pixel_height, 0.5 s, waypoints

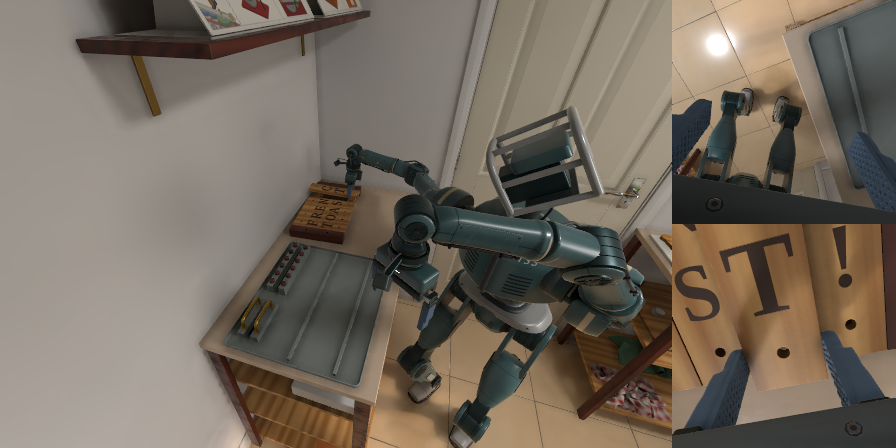R 66 777 1286, -6 100 1, 25 0 97, 58. L 121 495 389, 0 100 0, -61 0 79, 110. Base. Camera 854, -1 60 80, 100 1 0

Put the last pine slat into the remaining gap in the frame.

R350194055500499500490 L398302359 B500500500
